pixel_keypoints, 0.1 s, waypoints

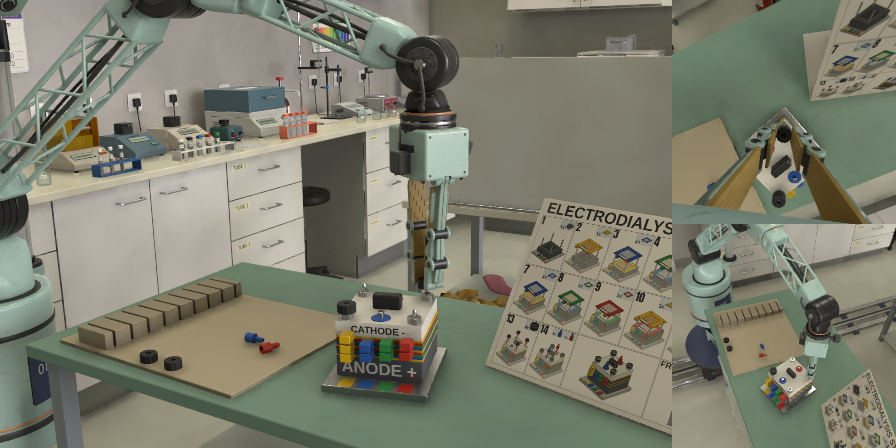R 151 78 1315, 3 97 23, 41 20 -89, 28. Base. Camera 1397, -3 -97 -23

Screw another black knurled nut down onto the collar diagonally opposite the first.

R590466500584567499596577502 B500500500
